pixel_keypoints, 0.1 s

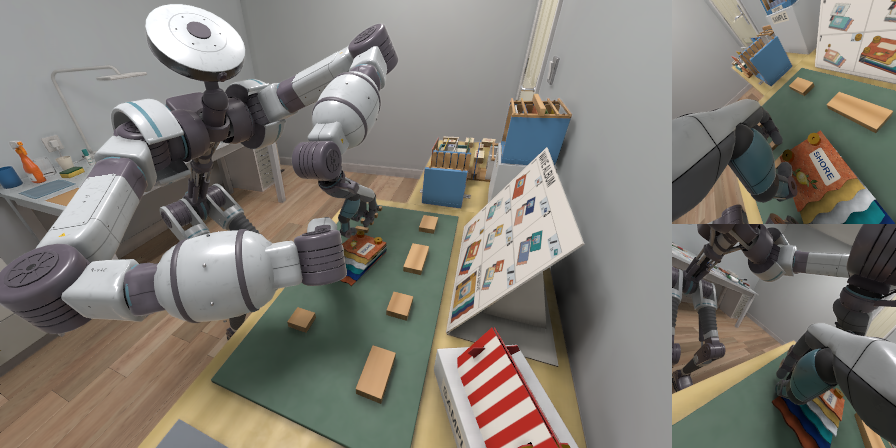R -29 79 763, 8 55 84, 1 -84 55, 4, tips 22 46 154, 29 71 155, 6 71 155. L 62 17 815, 4 87 49, -67 39 -63, 21, tips 24 -29 133, 25 -87 135, 9 -55 92. Camera 506, -7 -84 -53

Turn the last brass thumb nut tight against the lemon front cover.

R482508500487553497488537502t500500500i500499500m500500500 L521450503518513506525506500t500496500i500503500m500500500
